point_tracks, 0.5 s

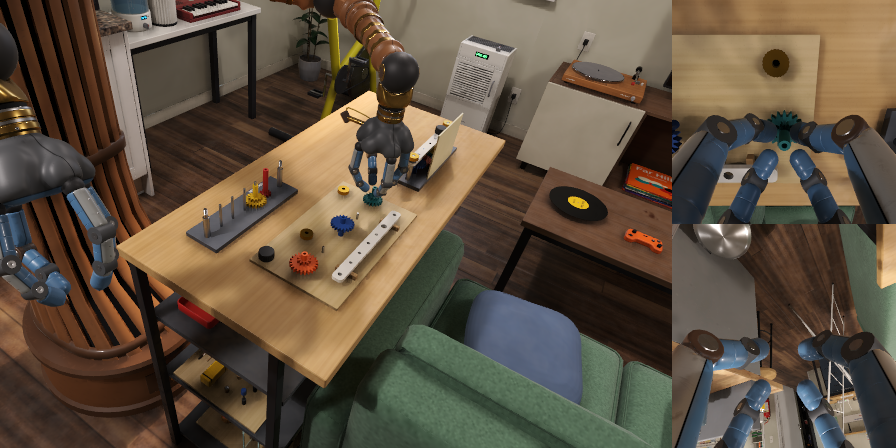R -321 69 575, 29 93 22, 90 -18 -40, 49, tips 0 -35 179, 34 0 179, 0 34 179, -34 0 179. L 97 -96 1129, -11 76 64, -22 -65 73, 25, tips 0 22 179, 24 0 179, 0 -22 179, -22 0 179. Camera 703, 11 -76 -64
0: (35.5, 186.8, 0.548)
1: (58.7, 282.0, 0.589)
2: (96.4, 274.6, 0.561)
3: (0.000, -0.035, 0.179)
4: (0.034, 0.000, 0.179)
5: (0.000, 0.034, 0.179)
6: (-0.034, 0.000, 0.179)
10: (383.6, 140.8, 1.052)
11: (372.1, 178.5, 1.145)
12: (377.3, 189.3, 1.112)
13: (0.000, 0.022, 0.179)
14: (0.024, 0.000, 0.179)
15: (0.000, -0.022, 0.179)
16: (-0.022, 0.000, 0.179)

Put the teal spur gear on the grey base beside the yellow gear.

0: (35.8, 186.7, 0.548)
1: (58.9, 282.0, 0.589)
2: (96.5, 274.6, 0.561)
10: (382.8, 144.0, 1.058)
11: (372.7, 183.6, 1.144)
12: (375.6, 189.6, 1.126)
13: (0.000, 0.013, 0.179)
14: (0.014, 0.000, 0.179)
15: (0.000, -0.011, 0.179)
16: (-0.012, 0.000, 0.178)
